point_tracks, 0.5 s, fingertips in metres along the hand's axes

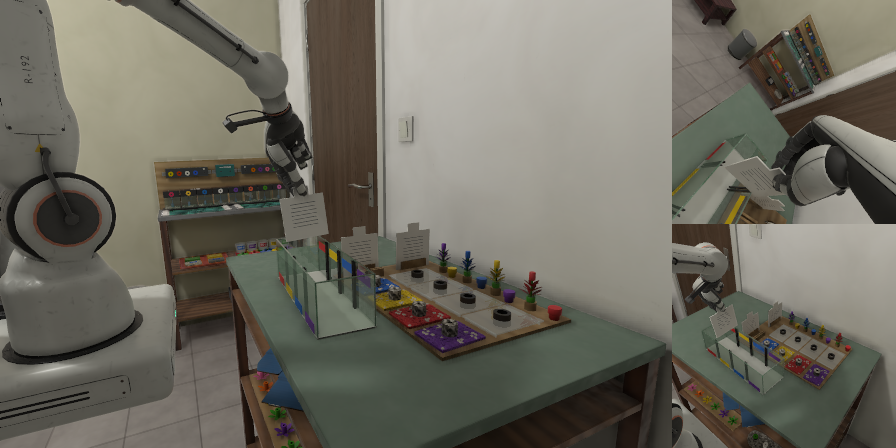R -93 -90 947, 43 86 28, -33 -14 93, 0, tips 21 57 176, 34 76 178, 9 76 178, -14 60 80, -31 59 72. Base. Camera 353, -4 -98 -19
0: (276.0, 144.8, 0.913)
1: (299.5, 187.9, 0.937)
2: (297.6, 187.6, 0.956)
3 thumb: (0.021, 0.057, 0.176)
4 index: (0.034, 0.076, 0.178)
5 middle: (0.009, 0.076, 0.178)
6 ring: (-0.014, 0.060, 0.080)
7 little: (-0.031, 0.059, 0.072)
base: (0.000, 0.000, 0.000)

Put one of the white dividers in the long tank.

0: (276.9, 148.4, 0.909)
1: (299.6, 191.6, 0.941)
2: (297.5, 190.7, 0.960)
3 thumb: (0.023, 0.066, 0.173)
4 index: (0.033, 0.072, 0.176)
5 middle: (0.008, 0.072, 0.176)
6 ring: (-0.014, 0.060, 0.079)
